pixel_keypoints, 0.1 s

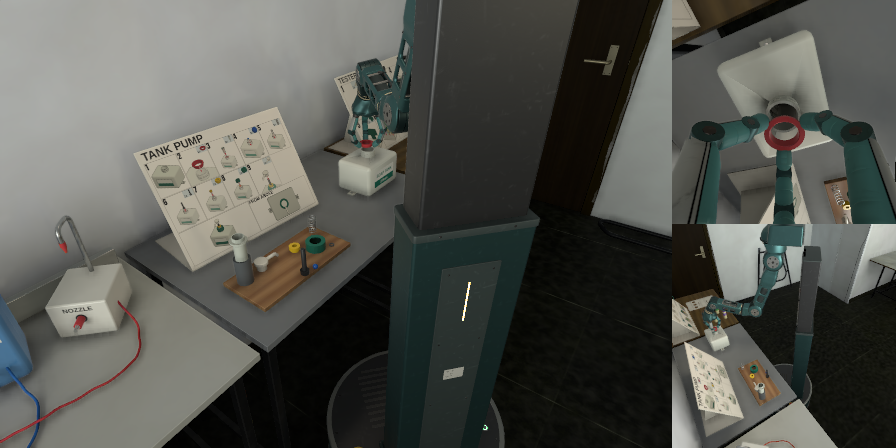R 98 -266 1390, 4 84 54, 4 54 -84, 39, tips 0 -27 152, 24 14 152, -25 14 152. Base. Camera 692, -3 -84 -54

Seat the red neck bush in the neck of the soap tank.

R530323505529374500531383510t500507497i488495495m511495496 B500500500
